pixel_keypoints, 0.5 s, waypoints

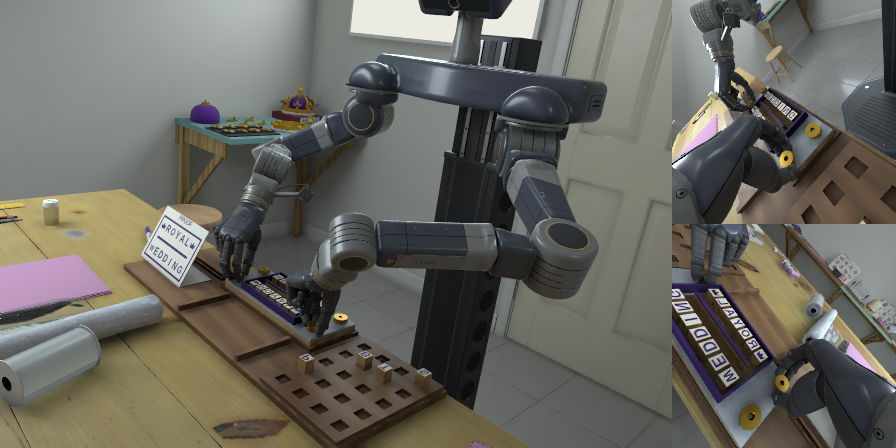R -195 99 1157, -12 96 26, -41 19 -89, 19, tips 15 31 124, 24 64 125, 6 65 125, -10 41 57, -21 41 52. L -36 174 985, -13 92 36, 41 38 -83, 18, tips 16 -31 124, 24 -64 125, 6 -64 125, -10 -41 57, -21 -41 52. Base. Camera 530, 10 -94 -32

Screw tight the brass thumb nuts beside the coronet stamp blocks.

R411487497414569494394572504t500497500i500503500m500503500r500500501l500501500 L483555499475657496481639504t500503500i500497500m500497500r500500500l501500500 B500500500
